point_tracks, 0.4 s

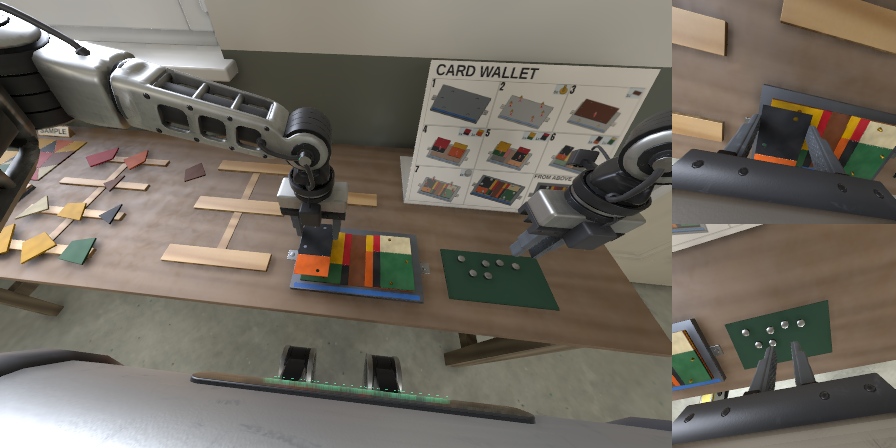R 334 44 391, 0 59 81, 99 9 -7, 21. L -37 14 458, 0 59 81, 99 9 -6, 63. Base. Head 5 54. Camera 435, 0 -59 -81
0: (590.0, 203.2, 0.294)
1: (514.2, 247.3, 0.392)
2: (539.0, 249.6, 0.390)
10: (312.3, 188.0, 0.361)
11: (337.1, 231.9, 0.456)
12: (297.0, 228.1, 0.461)
base: (0.000, 0.000, 0.000)
head: (0.095, 0.942)

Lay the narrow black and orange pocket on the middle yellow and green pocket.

0: (590.1, 203.1, 0.294)
1: (514.2, 247.2, 0.392)
2: (539.1, 249.6, 0.390)
10: (317.9, 193.8, 0.372)
11: (340.1, 235.2, 0.467)
12: (303.1, 231.7, 0.472)
head: (0.093, 0.942)
